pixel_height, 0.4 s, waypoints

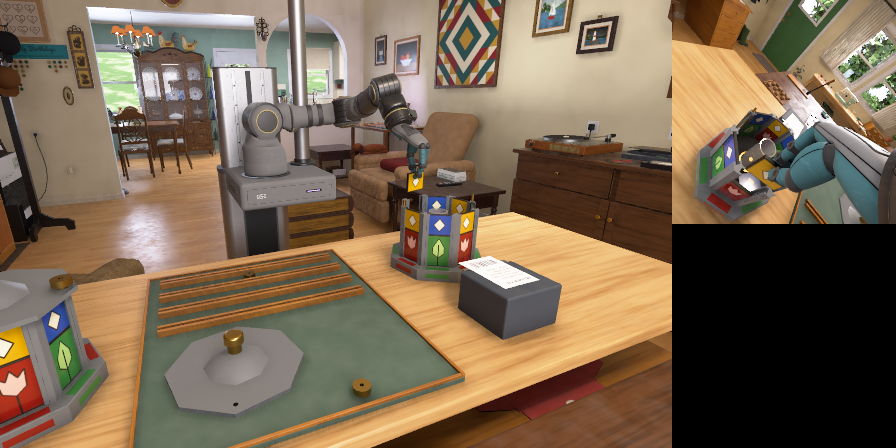R 184 182 907, 3 100 0, 48 -1 -88, 1, tips 13 31 105, 19 42 106, 3 45 105. Base. Camera 381, -1 32 95, 100 2 0

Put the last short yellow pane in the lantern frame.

R416175194500500500499t504515495i499493497m500498499 B500500500
